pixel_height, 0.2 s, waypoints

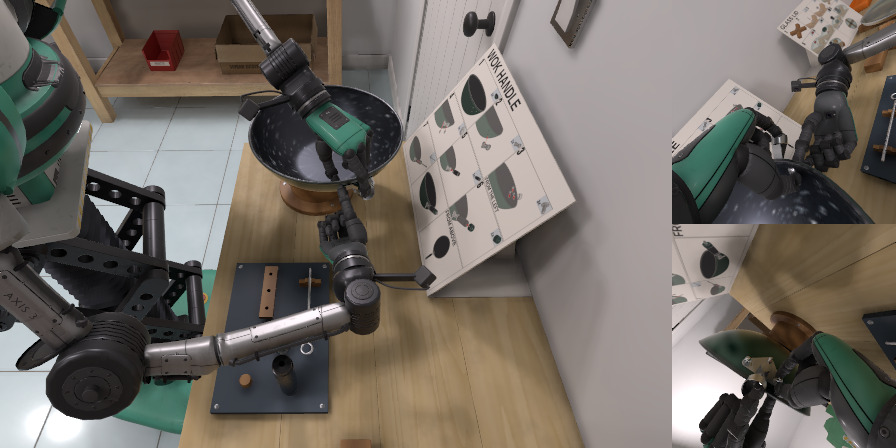R 9 514 473, -17 -43 89, -5 90 43, 0, tips 11 37 125, 18 55 125, 7 45 70, -10 42 62, -22 41 56. L 19 492 477, 20 96 -19, -72 28 64, 31, tips 15 -15 124, 15 -78 125, 6 -45 63, -10 -43 56, -22 -42 51. Base. Camera 646, -1 78 62, 100 1 0

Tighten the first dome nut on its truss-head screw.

R343195133500500500501t506506498i499495497m500500499r500500500l501500499 L349185154499500500485t502483497i501517497m500500500r500500500l500500500 B500500500
